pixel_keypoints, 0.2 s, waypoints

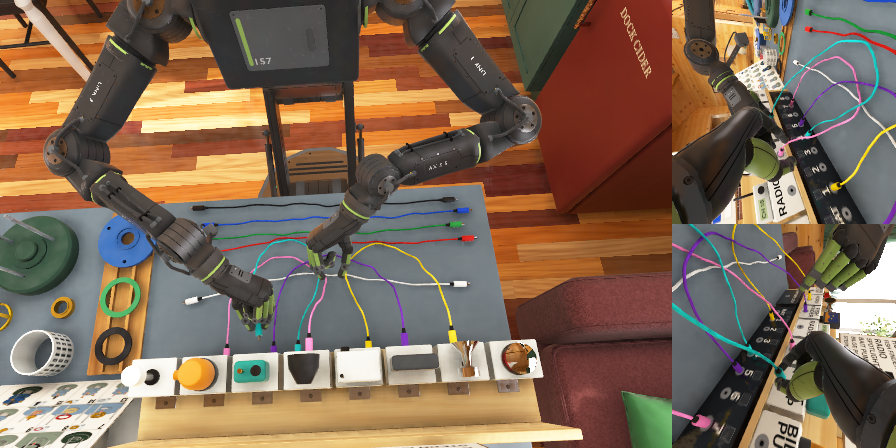R -153 197 826, 7 92 38, 100 -7 -1, 2, tips 12 35 124, 16 59 125, 7 45 65, -10 42 58, -21 41 53. L -9 98 842, 10 92 38, 99 -10 -3, 12, tips 15 -28 124, 16 -66 125, 7 -43 74, -10 -40 66, -21 -39 59. Base. Camera 988, -4 -37 -93

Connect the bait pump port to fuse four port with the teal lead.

R413577499418657499426656499t501505499i501495499m500500498r500501498l500501499 L488489500503571500485573500t500500500i500500500m500500500l500500500 B500500500
